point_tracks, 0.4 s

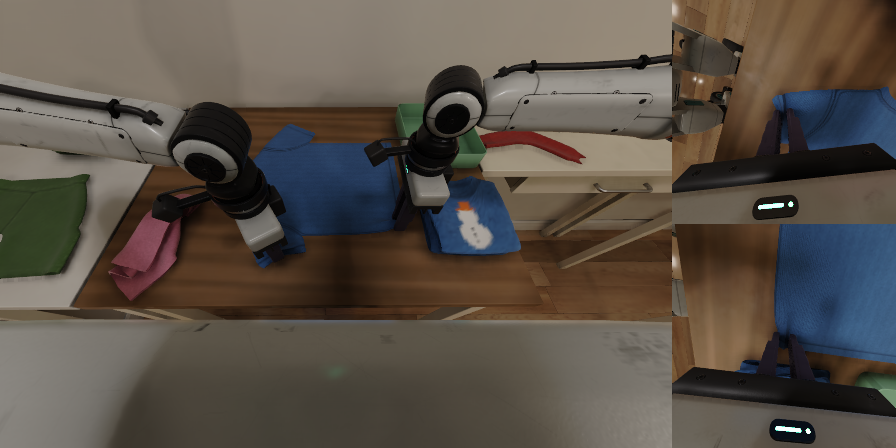R 138 -8 486, 0 53 85, 0 -85 53, 17. L -123 55 447, 0 52 85, -53 -72 44, 12. Base. Head 0 58. Camera 424, 0 -53 -85
0: (415.4, 181.7, 0.384)
1: (399.8, 226.8, 0.477)
2: (397.2, 212.3, 0.496)
10: (255.4, 217.8, 0.345)
11: (270.4, 244.2, 0.455)
12: (276.9, 256.6, 0.440)
base: (0.000, 0.000, 0.000)
head: (0.002, 1.018)

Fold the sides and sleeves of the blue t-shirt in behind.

0: (414.5, 181.4, 0.389)
1: (398.9, 224.5, 0.483)
2: (396.9, 213.2, 0.499)
10: (255.2, 216.6, 0.350)
11: (270.3, 244.3, 0.458)
12: (275.7, 254.8, 0.446)
